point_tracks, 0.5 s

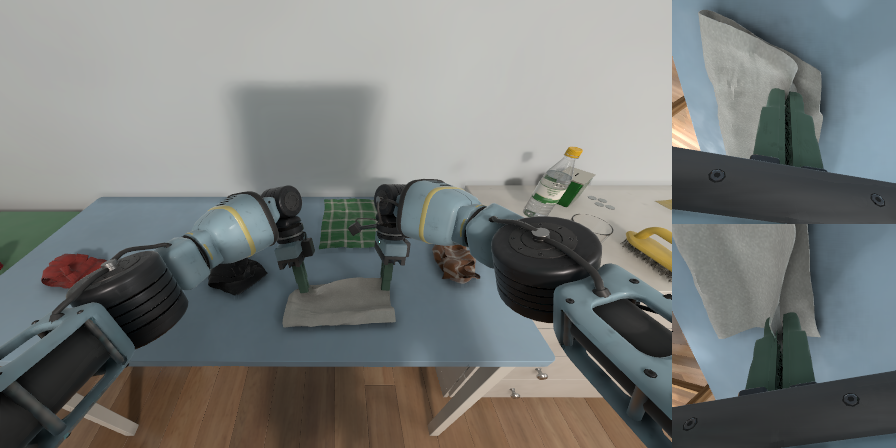R 120 147 620, -6 97 24, -4 -24 97, 2. L -77 150 610, 22 95 23, 10 -25 96, 2. Base. Head 0 40. Camera 1339, 0 -77 -64
0: (389.4, 236.1, 0.591)
1: (385.1, 285.3, 0.609)
2: (383.0, 281.1, 0.630)
10: (290.2, 238.7, 0.583)
11: (304.0, 283.3, 0.620)
12: (302.0, 287.7, 0.599)
base: (0.000, 0.000, 0.000)
head: (0.001, 0.698)

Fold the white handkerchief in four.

0: (388.8, 236.2, 0.588)
1: (385.6, 286.6, 0.603)
2: (382.1, 278.6, 0.640)
10: (292.7, 231.5, 0.573)
11: (304.2, 276.3, 0.619)
12: (301.1, 283.6, 0.582)
